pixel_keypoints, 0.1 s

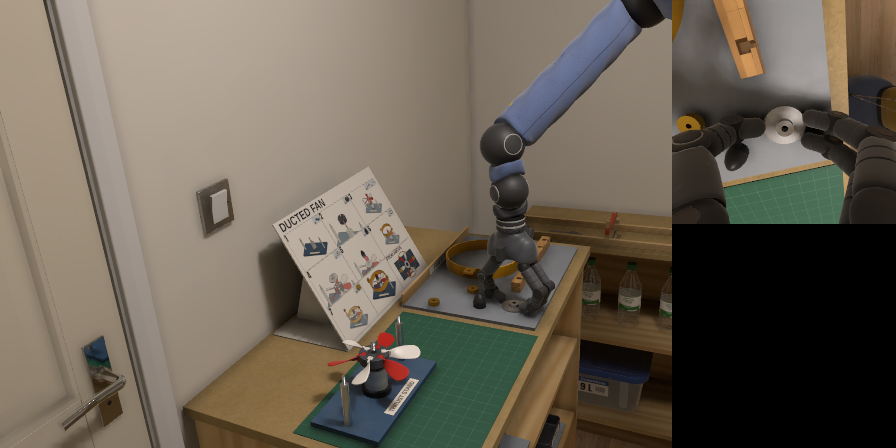R 391 177 1405, 13 94 33, 68 16 -72, 43, tips 0 -34 159, 15 31 161, -15 32 160. Base. Camera 705, -10 -93 -35

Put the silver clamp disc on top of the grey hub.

R674544500667614496686623504t500508497i500495498m500496499 B500500500
